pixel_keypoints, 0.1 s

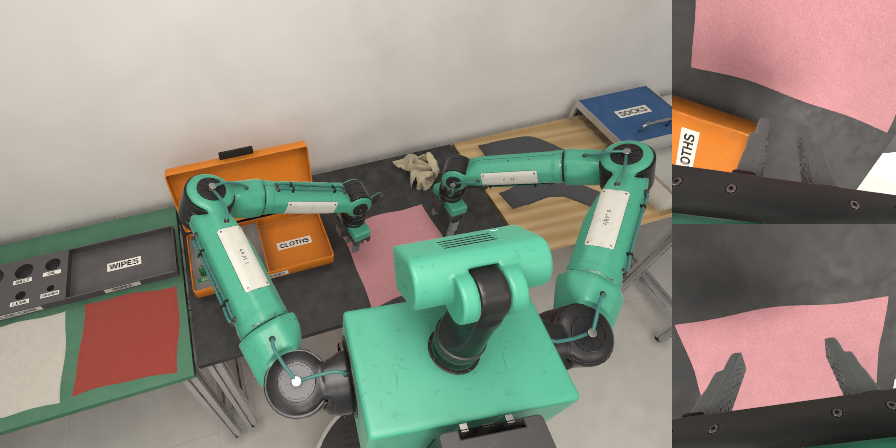R 321 -7 1312, 1 62 79, 36 73 -58, 78. L 47 57 1264, 1 59 81, 46 72 -52, 27. Base. Camera 1142, 0 -61 -79

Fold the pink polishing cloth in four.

R611456504597484497608508511 L528491508530540503522518509 B500500500
